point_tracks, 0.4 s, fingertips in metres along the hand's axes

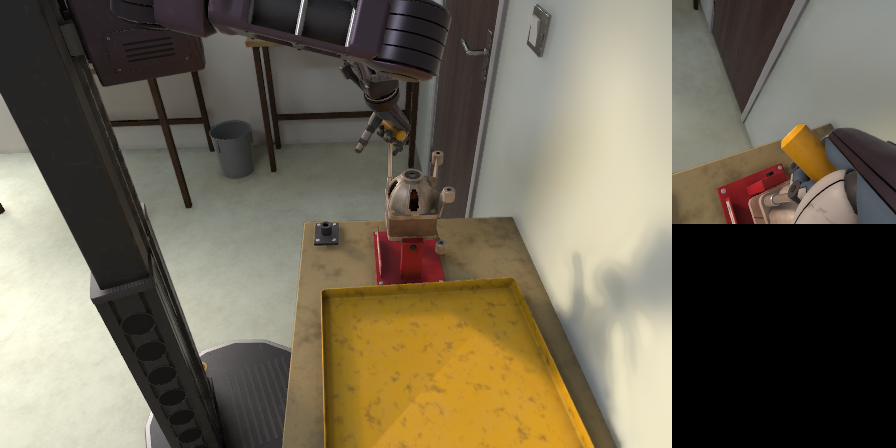R 87 -156 983, -30 80 52, 80 -9 59, 55, tips 11 -11 103, 17 34 55, 4 81 105, -8 29 52, -16 26 51. Base. Camera 767, -4 -78 -62
0: (398.3, 92.7, 0.921)
1: (363.0, 147.4, 0.961)
2: (390.5, 147.6, 1.005)
3 thumb: (0.011, -0.011, 0.103)
4 index: (0.017, 0.034, 0.055)
5 middle: (0.004, 0.081, 0.105)
6 ring: (-0.008, 0.029, 0.052)
7 little: (-0.016, 0.026, 0.051)
base: (0.000, 0.000, 0.000)

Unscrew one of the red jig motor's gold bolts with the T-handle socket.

0: (394.4, 91.3, 0.925)
1: (372.4, 153.2, 0.940)
2: (385.9, 147.7, 1.006)
3 thumb: (0.011, -0.010, 0.103)
4 index: (0.018, 0.036, 0.052)
5 middle: (0.003, 0.081, 0.105)
6 ring: (-0.009, 0.032, 0.050)
7 little: (-0.014, 0.026, 0.050)
